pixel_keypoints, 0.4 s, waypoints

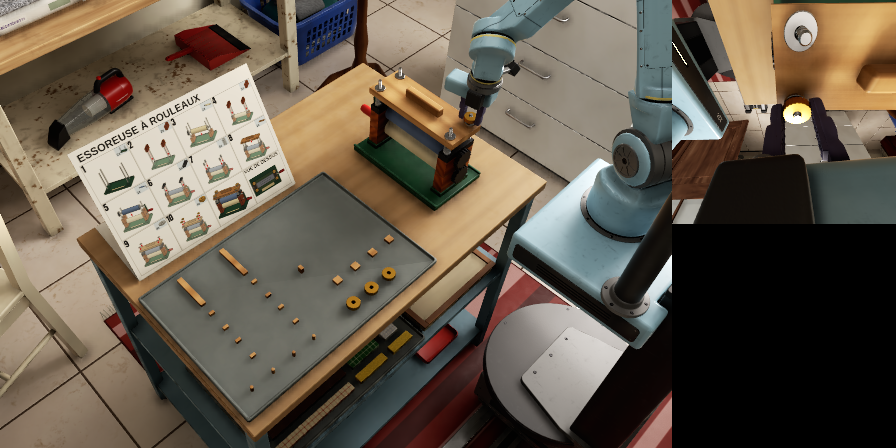R 297 -224 1408, 0 62 78, -81 -46 36, 26. Base. Camera 1168, 0 -62 -78

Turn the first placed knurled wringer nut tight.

R644277497635349499634339496 B500500500
